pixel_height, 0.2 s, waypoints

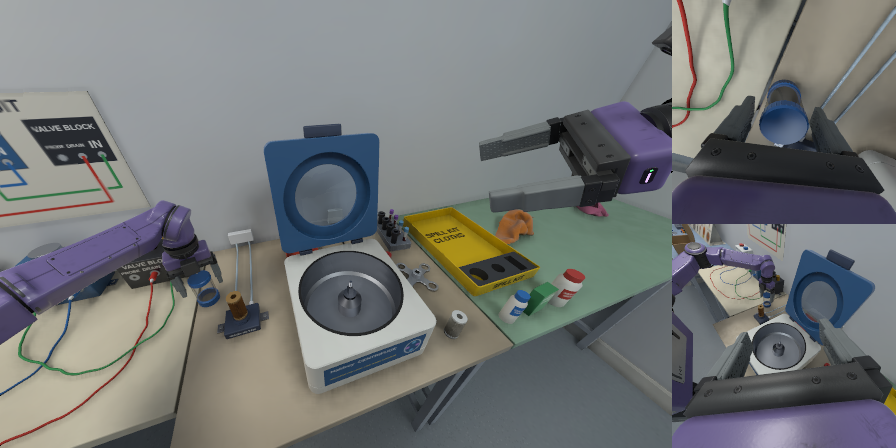R 205 111 274, -84 41 37, 27 -28 92, 94. L -368 487 409, -1 100 0, 83 1 56, 78. Base. Camera 554, 0 57 82, 100 0 0

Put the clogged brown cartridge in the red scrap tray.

R495171443 L194270117501498500500 B500500500
